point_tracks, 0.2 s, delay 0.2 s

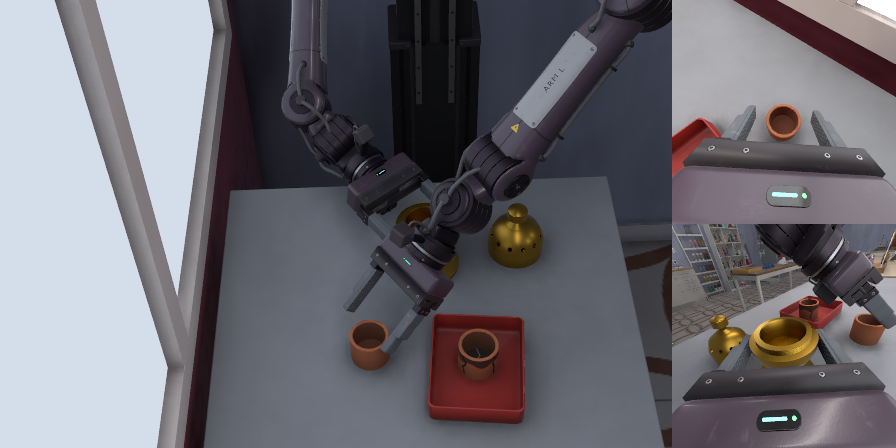R 133 7 1671, 62 66 -42, -79 49 -37, 89. L 50 139 1564, -58 78 23, -56 -59 58, 80. Camera 2175, -7 -67 -74
0: (373.1, 175.6, 1.722)
1: (451.3, 209.6, 1.692)
2: (395.8, 245.9, 1.651)
10: (421.6, 256.1, 1.536)
11: (350.1, 300.4, 1.593)
12: (391.9, 346.2, 1.535)

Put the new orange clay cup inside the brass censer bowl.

0: (373.0, 175.6, 1.722)
1: (448.6, 211.1, 1.690)
2: (398.5, 244.0, 1.653)
10: (421.5, 265.6, 1.551)
11: (356.4, 315.6, 1.599)
12: (385.8, 348.0, 1.558)
